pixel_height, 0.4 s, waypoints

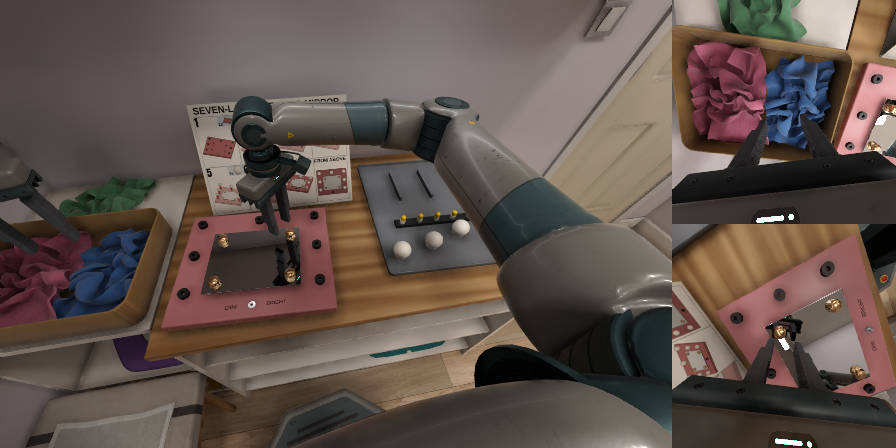R -138 481 417, 0 100 0, -47 0 -88, 37. L -570 415 314, 0 100 0, 90 0 43, 60. Base. Head -19 49. Camera 571, 0 76 65, 100 0 0

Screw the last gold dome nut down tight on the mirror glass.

R244225091500445500500 L051239155 B500500500
